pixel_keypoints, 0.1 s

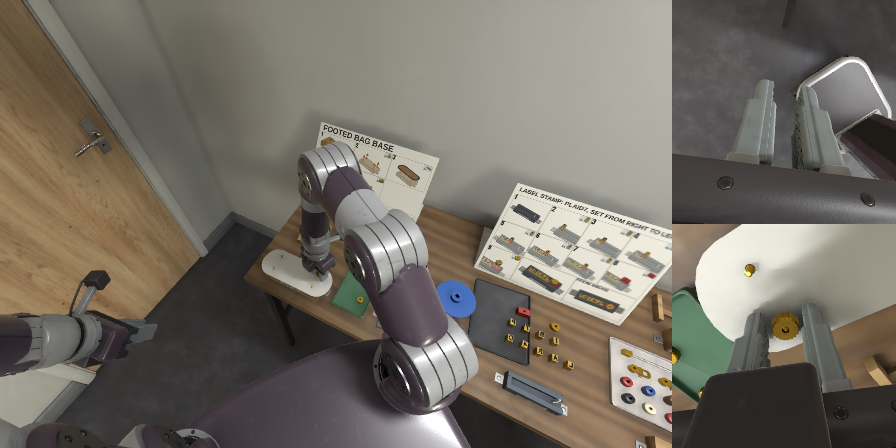R -51 150 922, 0 61 80, -71 -56 43, 29. L -377 205 584, 13 25 96, 94 27 -20, 18. Base. Head -23 53. Camera 884, 0 -60 -80

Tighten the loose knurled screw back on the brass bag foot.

R480539501490575506475568494 B500500500
